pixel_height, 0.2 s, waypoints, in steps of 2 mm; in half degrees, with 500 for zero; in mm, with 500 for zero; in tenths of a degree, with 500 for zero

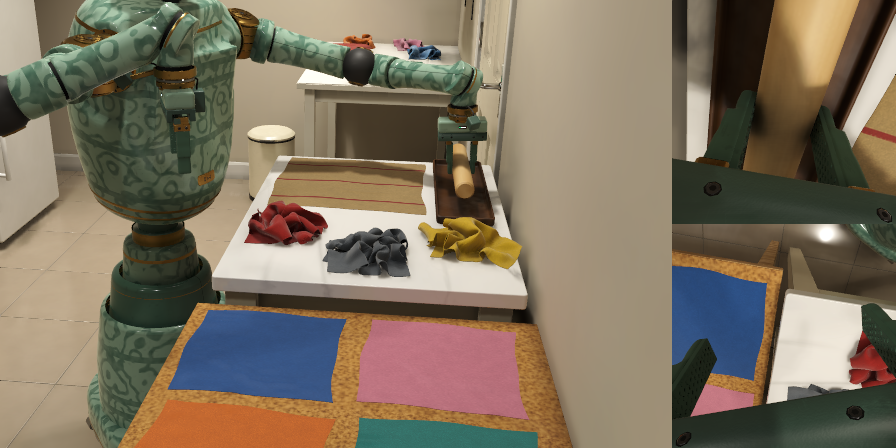R -260 399 1254, 0 100 -1, -29 1 96, 110. L 308 568 1728, 6 100 0, -99 6 9, 41. Base. Camera 1461, 1 38 92, 100 -2 0

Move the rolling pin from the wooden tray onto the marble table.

R179155531 L455160454501500503460 B500500500
